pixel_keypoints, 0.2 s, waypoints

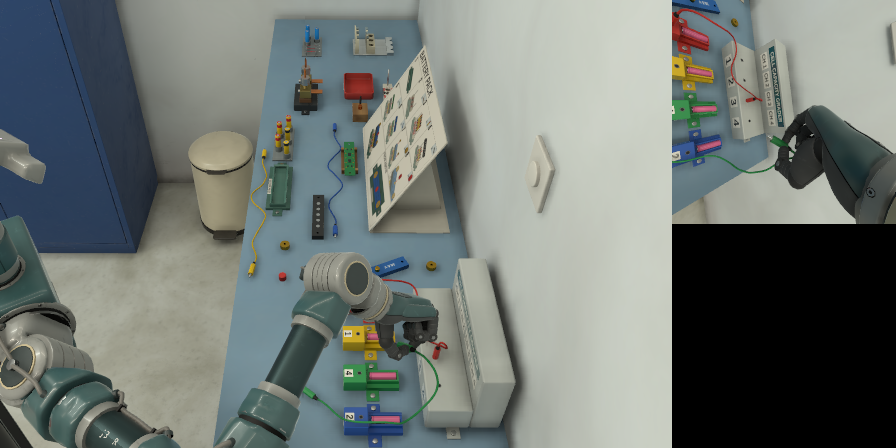R 118 203 976, 24 90 37, 75 -41 52, 0, tips 18 37 106, 18 56 109, 6 45 63, -10 43 56, -22 41 51. Base. Camera 1040, 1 -72 -69

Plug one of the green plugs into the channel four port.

R568602543586706526595696526t505528478i508470474m500499500r500500500l501500500 B500500500
